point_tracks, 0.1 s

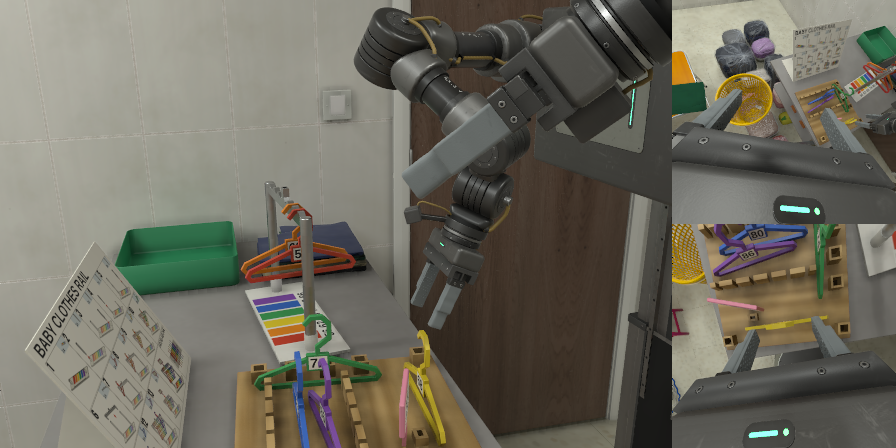R 146 136 1018, -38 91 20, -21 -29 93, 74. L 82 -48 456, -67 53 51, 42 -29 86, 110. Base. Camera 1472, -3 -95 -30
0: (458.0, 240.4, 0.994)
1: (437.3, 320.8, 0.974)
2: (417.1, 296.5, 1.061)
10: (598.4, 41.7, 0.395)
11: (471.4, 139.7, 0.512)
12: (422.1, 176.2, 0.400)
base: (0.000, 0.000, 0.000)

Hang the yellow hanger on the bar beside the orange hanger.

0: (464.8, 248.7, 0.985)
1: (442.6, 329.6, 0.967)
2: (424.7, 304.2, 1.056)
10: (596.7, 41.2, 0.396)
11: (470.4, 139.3, 0.513)
12: (420.8, 175.5, 0.401)
